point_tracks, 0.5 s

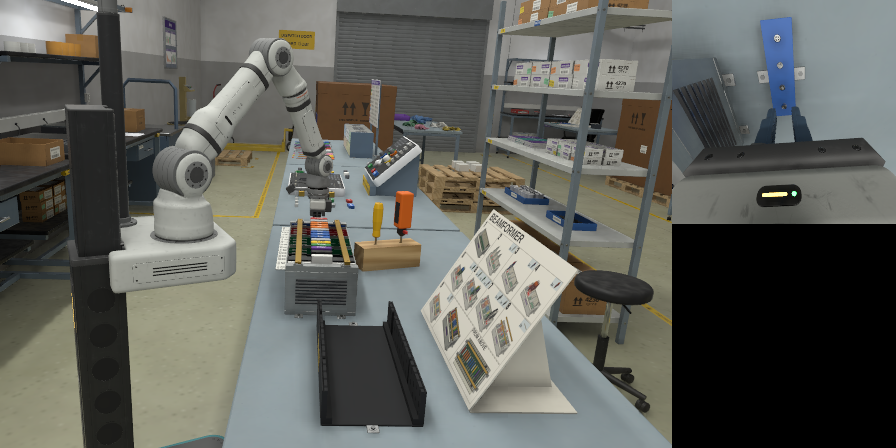R -64 32 1797, -5 97 26, -5 -26 96, 21. Base. Camera 549, 5 -97 -26
0: (316.7, 196.5, 1.766)
1: (315.3, 234.9, 1.777)
2: (315.1, 231.3, 1.817)
base: (0.000, 0.000, 0.000)

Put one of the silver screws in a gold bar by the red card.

0: (316.6, 201.3, 1.770)
1: (315.3, 239.5, 1.781)
2: (315.1, 235.8, 1.821)
